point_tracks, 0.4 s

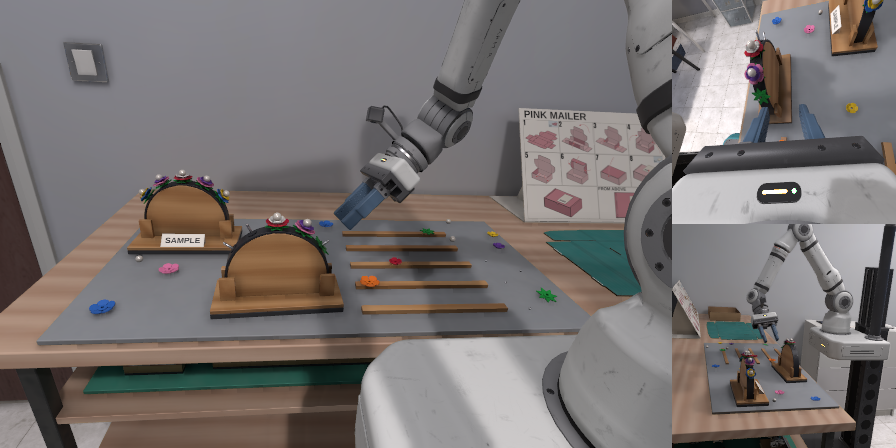R 17 -12 606, -71 70 2, -23 -26 94, 43. Base. Camera 367, 5 -91 -41
0: (397.8, 164.1, 0.603)
1: (350.5, 220.5, 0.577)
2: (340.7, 211.1, 0.635)
base: (0.000, 0.000, 0.000)

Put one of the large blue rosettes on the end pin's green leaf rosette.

0: (372.8, 147.1, 0.682)
1: (344.8, 207.7, 0.672)
2: (335.0, 198.3, 0.728)
